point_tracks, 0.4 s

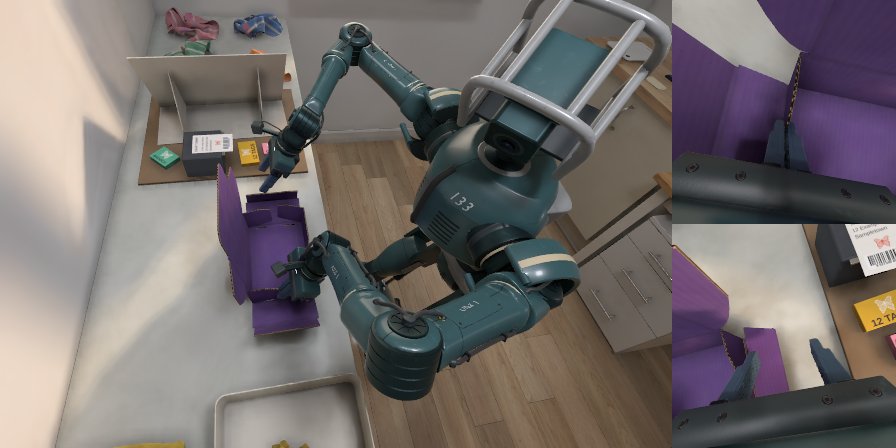R -195 -125 939, -58 53 62, -15 -82 56, 66. L -126 162 824, -57 54 62, -17 -82 55, 2. Base. Camera 815, 10 -58 -81
0: (284.9, 147.3, 0.865)
1: (263.6, 188.8, 0.915)
2: (262.4, 165.2, 0.963)
10: (308.1, 268.3, 0.749)
11: (281.3, 287.1, 0.830)
12: (282.1, 295.8, 0.818)
base: (0.000, 0.000, 0.000)

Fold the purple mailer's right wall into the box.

0: (286.9, 139.1, 0.857)
1: (273.0, 189.9, 0.904)
2: (270.1, 154.9, 0.977)
10: (307.9, 268.2, 0.750)
11: (281.4, 287.6, 0.830)
12: (282.1, 295.4, 0.819)
